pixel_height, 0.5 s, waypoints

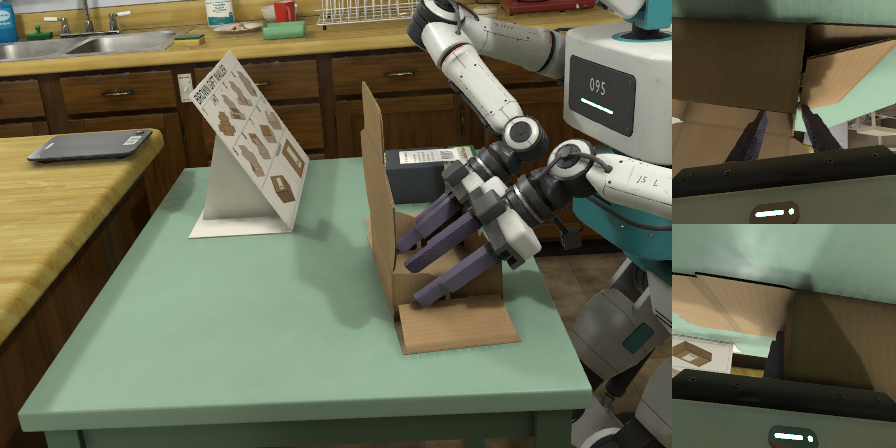R 67 537 1204, -79 60 -7, 8 0 -100, 2. L 78 501 992, -80 59 7, 11 26 -96, 58. Base. Camera 557, -3 38 92, 100 8 0

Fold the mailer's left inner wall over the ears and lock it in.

R401248008501499498498 L416298031471498503442 B500500500
